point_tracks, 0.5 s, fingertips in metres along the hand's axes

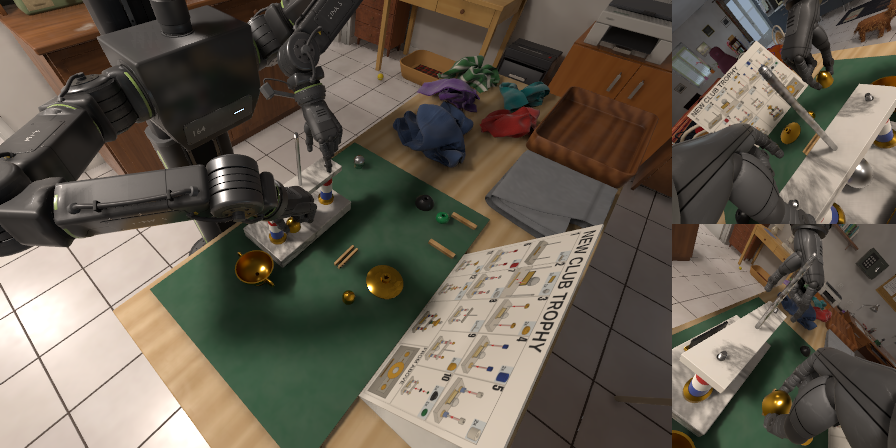R -81 -2 595, -3 61 79, 67 -57 47, 12, tips 13 22 104, 12 55 106, 5 38 53, -9 36 47, -18 35 42. L -37 -148 687, -4 61 79, -55 -67 49, 46, tips 13 1 104, 12 -79 105, 5 -37 62, -8 -34 55, -18 -33 50. Base. Camera 657, 3 -61 -79
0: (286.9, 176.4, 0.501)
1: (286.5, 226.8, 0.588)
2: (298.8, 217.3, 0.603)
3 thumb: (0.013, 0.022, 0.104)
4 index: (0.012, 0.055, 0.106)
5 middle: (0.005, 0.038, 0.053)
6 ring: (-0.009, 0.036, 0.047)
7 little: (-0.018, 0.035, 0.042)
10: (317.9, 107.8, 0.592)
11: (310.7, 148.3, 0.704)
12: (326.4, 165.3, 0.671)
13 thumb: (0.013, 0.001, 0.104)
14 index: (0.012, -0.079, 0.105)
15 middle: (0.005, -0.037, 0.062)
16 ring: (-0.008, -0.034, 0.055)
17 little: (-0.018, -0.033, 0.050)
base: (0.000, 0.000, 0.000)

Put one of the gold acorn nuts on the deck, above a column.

0: (259.4, 146.4, 0.530)
1: (265.9, 197.2, 0.620)
2: (271.6, 190.7, 0.631)
3 thumb: (0.014, 0.033, 0.102)
4 index: (0.014, 0.042, 0.102)
10: (317.8, 107.6, 0.592)
11: (310.7, 148.1, 0.704)
12: (326.4, 165.2, 0.671)
13 thumb: (0.013, 0.002, 0.104)
17 little: (-0.017, -0.033, 0.050)
